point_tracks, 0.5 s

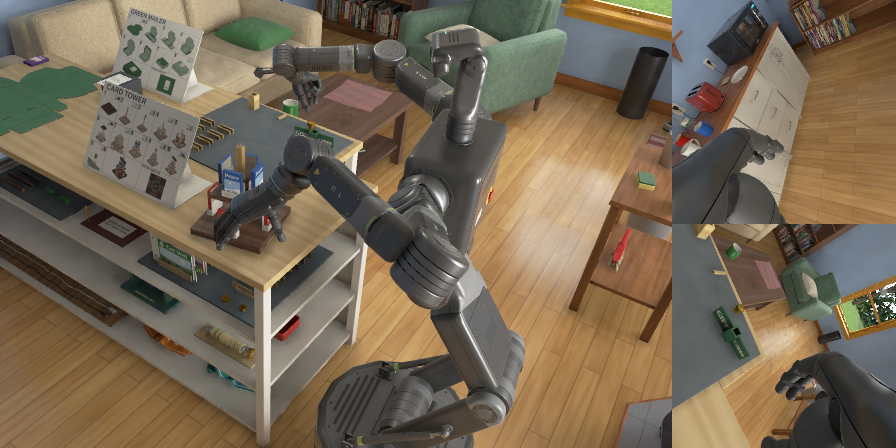R -83 -382 1978, 30 79 53, 22 -60 77, 47, tips 15 16 125, 24 78 126, 7 78 126, -10 41 66, -21 39 60. L -167 26 1218, -7 79 61, 99 -1 12, 96, tips 15 12 123, 21 -106 124, 4 -106 125, -13 -107 122, -28 -104 102. Base. Camera 1183, 7 -79 -60
0: (296.8, 69.4, 1.914)
1: (306.3, 108.8, 1.952)
2: (311.7, 99.4, 2.004)
3: (0.015, 0.016, 0.125)
4: (0.024, 0.078, 0.126)
5: (0.007, 0.078, 0.126)
6: (-0.010, 0.041, 0.066)
7: (-0.021, 0.039, 0.060)
10: (249.8, 185.8, 1.146)
11: (280.1, 235.9, 1.225)
12: (220.9, 236.3, 1.211)
13: (0.015, 0.012, 0.123)
14: (0.021, -0.106, 0.124)
15: (0.004, -0.106, 0.125)
16: (-0.013, -0.107, 0.122)
17: (-0.028, -0.104, 0.102)
base: (0.000, 0.000, 0.000)

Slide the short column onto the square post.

0: (297.0, 69.5, 1.915)
1: (306.6, 108.8, 1.953)
2: (311.9, 99.4, 2.004)
10: (250.2, 185.5, 1.146)
11: (280.4, 235.6, 1.226)
12: (221.3, 236.0, 1.212)
base: (-0.048, -0.150, 0.058)
